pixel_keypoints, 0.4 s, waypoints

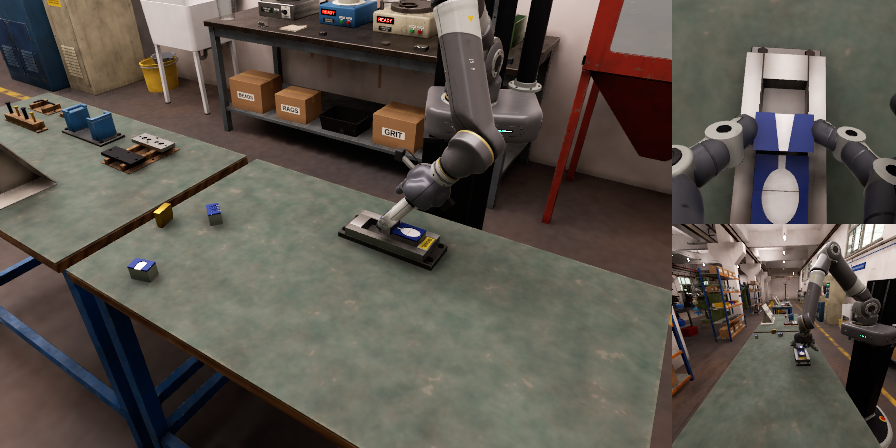R 130 -20 1138, -50 46 73, 55 -48 68, 43, tips 0 -34 176, 30 95 176, 0 32 178, -30 108 170. Camera 708, -2 -83 -56

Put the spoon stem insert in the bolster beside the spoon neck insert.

R588453505550500509560486500t500524492m500463485r500500500
